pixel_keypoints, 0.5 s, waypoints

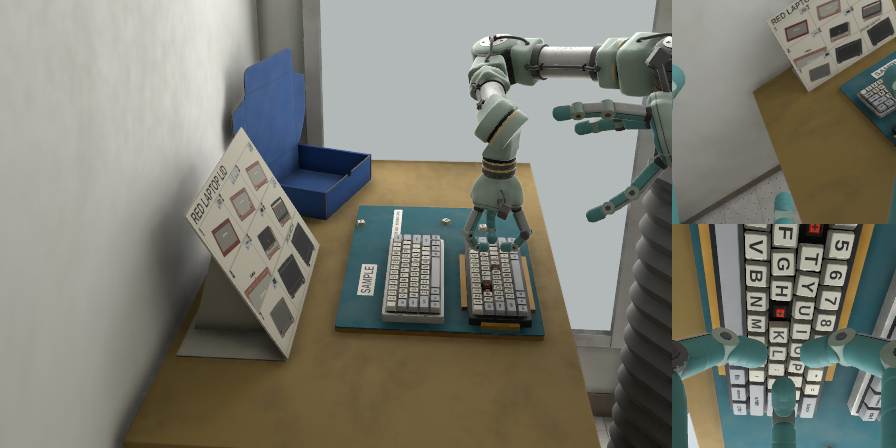R 291 44 1589, 2 90 43, -85 -22 49, 26, tips 0 -21 132, 18 10 132, -18 10 133. L 315 -93 1100, -88 23 42, 28 -47 84, 142, tips 0 82 147, 71 -41 147, -71 -41 147. Camera 802, -2 -90 -43

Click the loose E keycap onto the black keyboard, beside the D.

R651409581655500573642485585t500500500i500500500m500500500 L840353500745356500740430500
